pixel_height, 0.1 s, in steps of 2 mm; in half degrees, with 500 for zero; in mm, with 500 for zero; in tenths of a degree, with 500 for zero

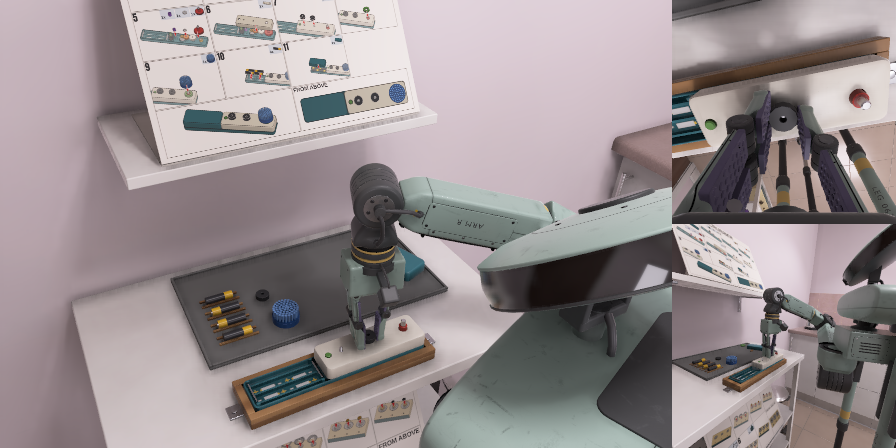R 61 680 725, 0 100 0, 96 0 26, 22. Base. Camera 1611, 1 55 83, 100 -1 0

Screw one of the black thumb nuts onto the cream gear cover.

R367329465501561501491 B500500500
